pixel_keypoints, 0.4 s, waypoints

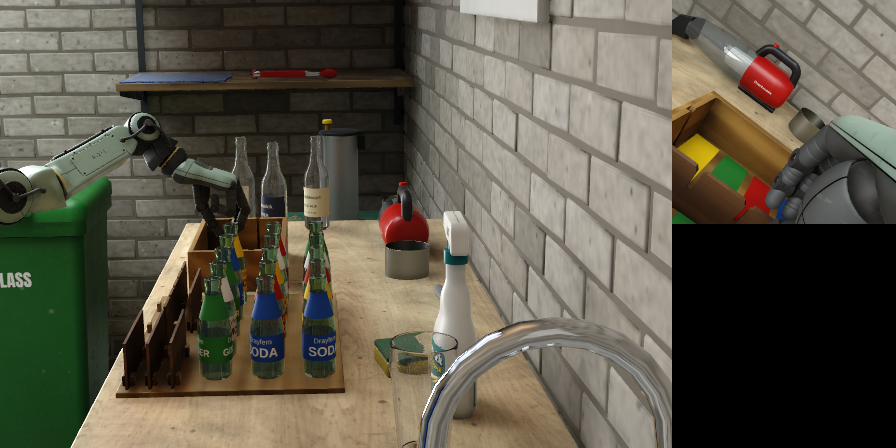R -225 10 2156, 20 95 22, 98 -21 -1, 8, tips 19 42 148, 31 69 150, 8 69 150, -13 51 68. Base. Camera 1466, -1 -98 -22

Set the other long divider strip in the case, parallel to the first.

R364415466373504466389497466t500500500i500502500m500503500r500498511
